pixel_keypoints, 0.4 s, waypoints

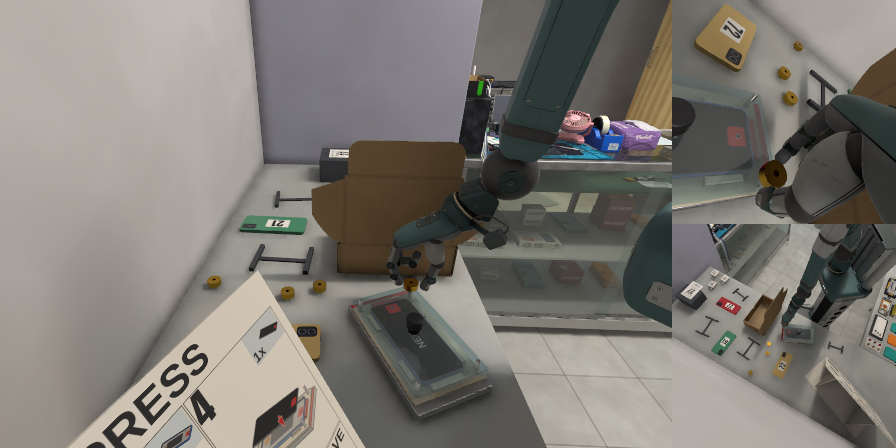R 131 98 644, -1 88 48, -95 -16 28, 17, tips 15 25 124, 16 68 125, 7 45 69. Base. Camera 452, 1 -87 -49

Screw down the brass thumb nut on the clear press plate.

R582492500581586503567581498t484509500i515491500m500500499 B500500500
